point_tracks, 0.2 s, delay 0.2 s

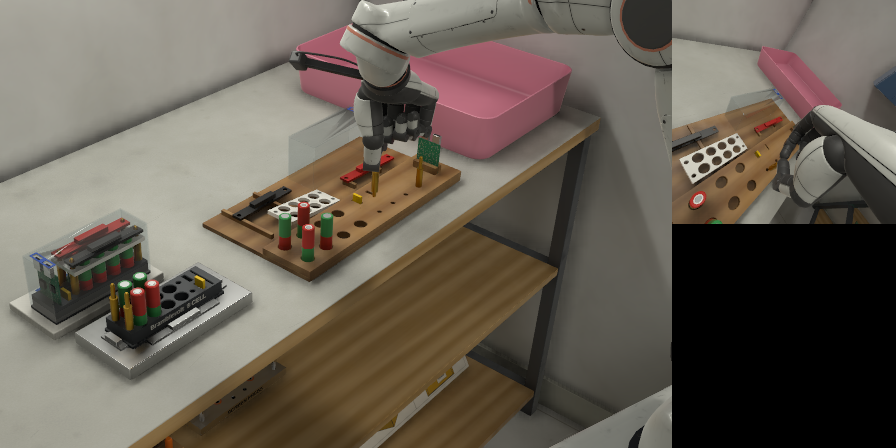R 62 -92 1477, -4 84 54, 27 -51 82, 0, tips 24 54 155, 27 75 157, 9 62 94, -14 58 83, -31 58 76. Camera 1604, 4 -84 -54
0: (380.7, 90.9, 1.413)
1: (374.2, 165.8, 1.469)
2: (377.3, 159.8, 1.485)
3: (0.024, 0.054, 0.155)
4: (0.027, 0.075, 0.157)
5: (0.009, 0.062, 0.094)
6: (-0.014, 0.058, 0.083)
7: (-0.031, 0.058, 0.076)

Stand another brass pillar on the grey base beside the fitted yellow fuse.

0: (341.4, 76.1, 1.339)
1: (337.2, 155.7, 1.395)
2: (339.2, 149.3, 1.412)
3: (0.025, 0.059, 0.153)
4: (0.027, 0.071, 0.155)
5: (0.009, 0.063, 0.092)
6: (-0.014, 0.060, 0.081)
7: (-0.031, 0.058, 0.074)
